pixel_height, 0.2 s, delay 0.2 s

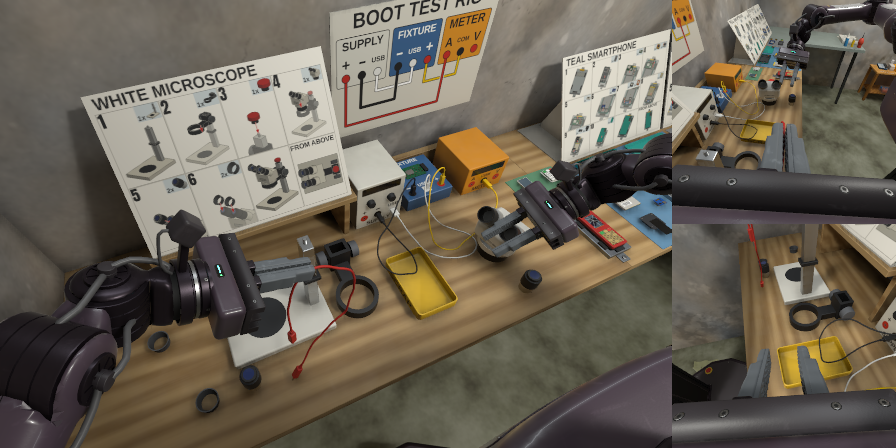R 282 550 412, -80 56 -20, -25 0 97, 29. L -49 399 258, 83 37 42, 45 0 -89, 3. Base. Camera 762, -1 77 64, 100 1 0

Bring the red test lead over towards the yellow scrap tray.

R493241212 L326299291495502511502 B500500500
